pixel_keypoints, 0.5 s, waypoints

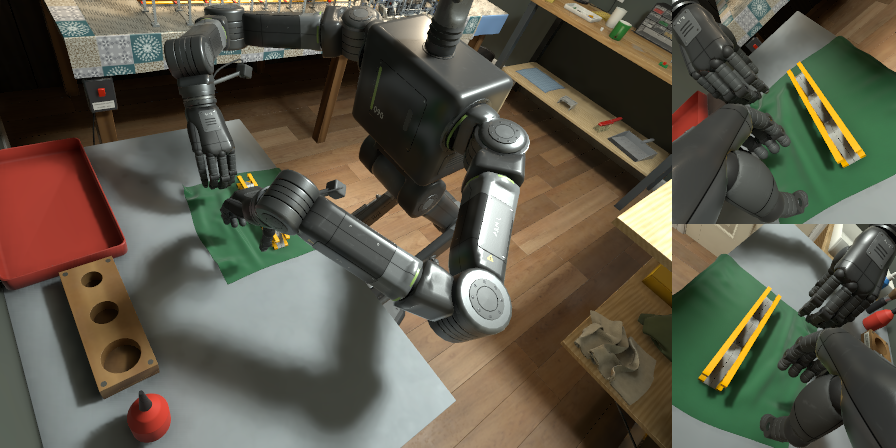R -245 -111 837, -23 63 74, 53 72 -45, 52, tips 15 14 124, 21 80 125, 4 81 125, -13 81 121, -27 83 110. L -152 15 757, -22 64 74, 52 72 -46, 52, tips 15 -13 125, 21 -80 126, 4 -80 125, -13 -81 122, -27 -83 109. Base. Camera 672, 24 -64 -73

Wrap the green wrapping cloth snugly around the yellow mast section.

R357359477352413478364445481t500501500i500500500m500500500r500500500l500499500 L396459471401545475386506473t500500500i500500500m500500500r500499500l499501500 B500500500
